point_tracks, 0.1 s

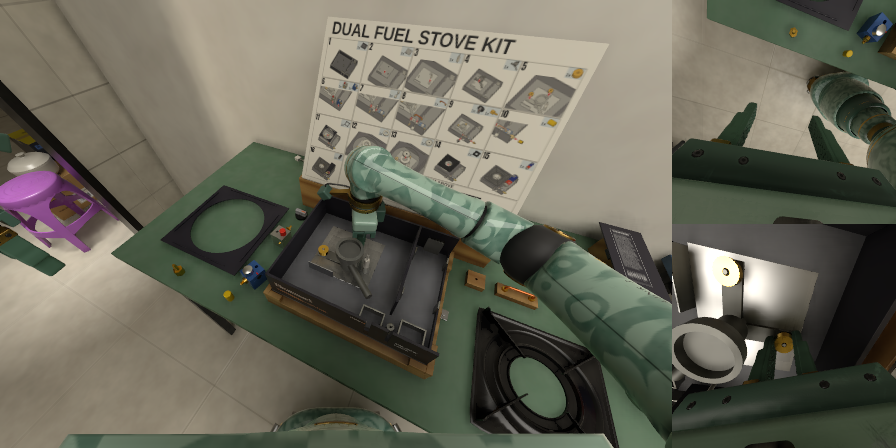R 59 34 586, 0 64 77, 2 -77 64, 22. L -434 47 338, 0 65 76, 94 26 -22, 70. Base. Head 0 50. Camera 544, 0 -64 -76
0: (363.2, 202.2, 0.493)
1: (359.2, 243.8, 0.572)
2: (358.4, 229.9, 0.599)
10: (-83.7, 193.7, 0.247)
11: (51.1, 265.7, 0.328)
12: (9.7, 247.1, 0.348)
base: (0.000, 0.000, 0.000)
head: (0.000, 0.870)

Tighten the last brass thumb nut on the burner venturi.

0: (363.5, 201.9, 0.493)
1: (356.0, 241.8, 0.575)
2: (362.2, 231.3, 0.596)
10: (-83.5, 193.6, 0.246)
11: (51.3, 265.7, 0.328)
12: (9.9, 247.1, 0.348)
